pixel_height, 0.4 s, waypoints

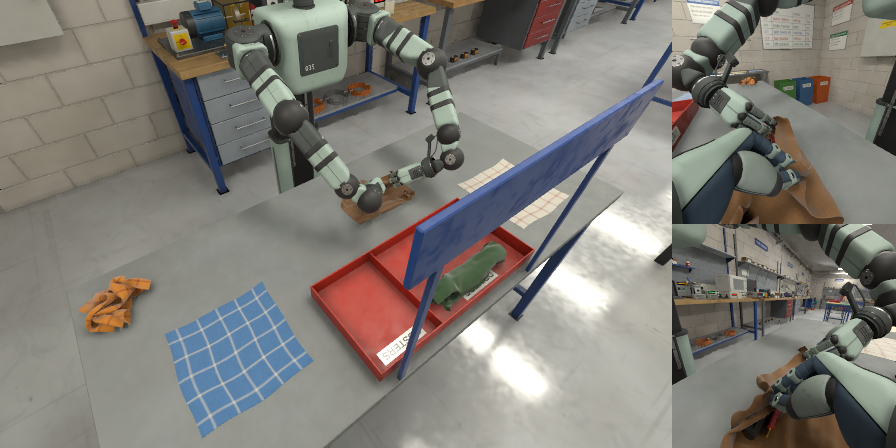R 81 718 853, -40 69 60, 78 -9 62, 0, tips 11 35 104, 18 43 106, 2 42 105, -11 43 103. L 186 718 913, -40 70 59, 83 1 55, 0, tips 12 -33 105, 17 -44 106, 5 -44 105, -11 -43 103. Base. Camera 770, -1 72 69, 100 1 0

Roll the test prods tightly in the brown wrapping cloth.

R363188052500500500526t501485500i499515499m502517499r500514499 L393176052500500500526t501514500i500486499m499486500r500485500 B500500500
